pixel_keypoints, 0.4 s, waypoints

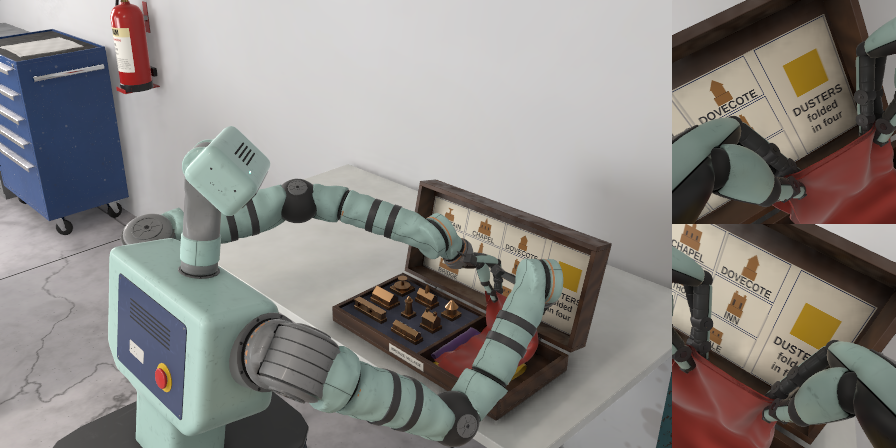R 395 175 1511, -16 68 71, 75 -39 54, 0, tips 12 33 106, 19 42 105, 2 39 106. L 336 148 1574, 34 92 19, -75 39 -54, 0, tips 13 -32 106, 19 -41 105, 4 -41 106. Base. Camera 953, -3 -90 -43

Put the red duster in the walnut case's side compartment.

R684626476668677485674669484t503526489i496484492m502492496 L612575478632650486639642484t502474488i496516492m500508495 B500500500
